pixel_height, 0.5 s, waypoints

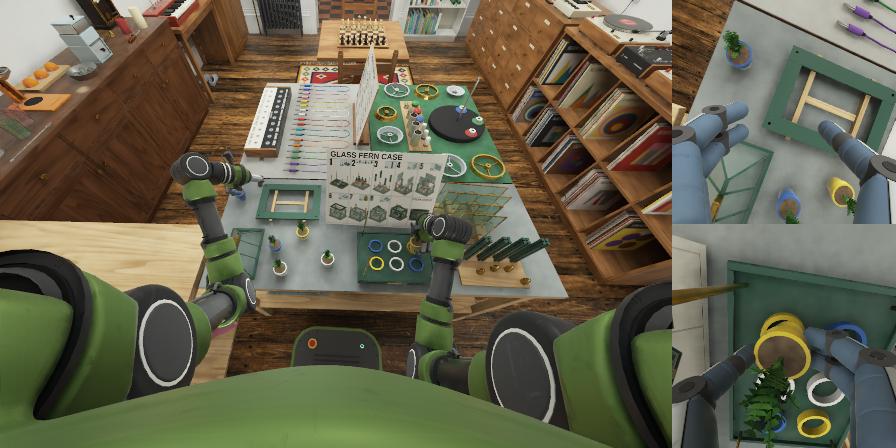R 295 741 355, 3 100 0, 21 0 -98, 39, tips 0 -30 145, 12 25 146, -12 25 145. L -313 624 520, -5 91 41, 96 -6 26, 64, tips 0 41 145, 12 -40 147, -12 -40 147. Base. Camera 811, 0 86 51, 100 0 0

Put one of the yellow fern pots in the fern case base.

R416243069499500500510t500494500i500507500m500507500 L234176170472444484501t500500500i500500500m500500500 B500500500
